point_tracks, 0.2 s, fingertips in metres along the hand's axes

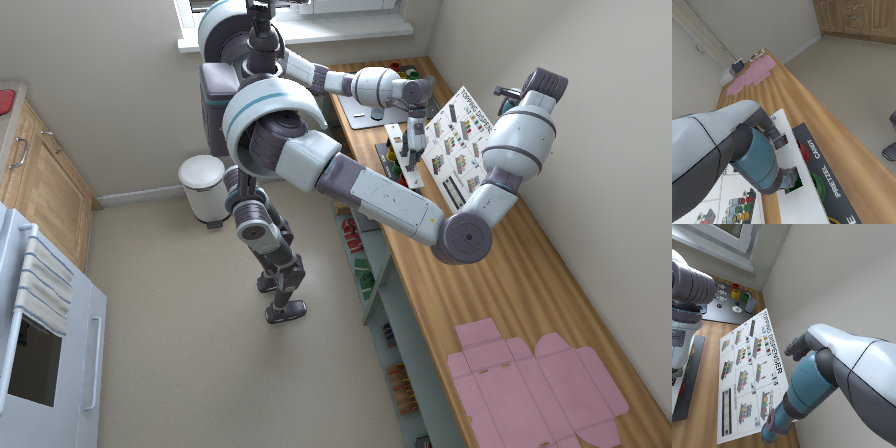R 520 -306 1200, -6 56 82, 34 -77 55, 119, tips 21 -14 152, 30 130 154, 6 130 155. L 272 -241 1456, -8 55 83, -23 -82 52, 23, tips 21 -27 153, 23 -87 154, 9 -55 79. Base. Camera 2012, 7 -56 -83
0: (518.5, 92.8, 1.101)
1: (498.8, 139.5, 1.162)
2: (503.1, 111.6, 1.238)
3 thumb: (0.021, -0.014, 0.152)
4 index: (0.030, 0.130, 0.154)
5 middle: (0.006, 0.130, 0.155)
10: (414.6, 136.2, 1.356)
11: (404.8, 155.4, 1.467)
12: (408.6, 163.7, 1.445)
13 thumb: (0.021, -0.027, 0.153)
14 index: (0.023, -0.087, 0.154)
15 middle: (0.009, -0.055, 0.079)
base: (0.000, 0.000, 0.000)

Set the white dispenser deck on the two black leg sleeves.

0: (518.8, 92.6, 1.101)
1: (499.1, 139.3, 1.162)
2: (503.4, 111.5, 1.238)
10: (414.5, 136.8, 1.359)
11: (405.4, 157.3, 1.466)
12: (407.9, 162.8, 1.451)
13 thumb: (0.023, -0.040, 0.150)
14 index: (0.025, -0.074, 0.152)
15 middle: (0.009, -0.056, 0.079)
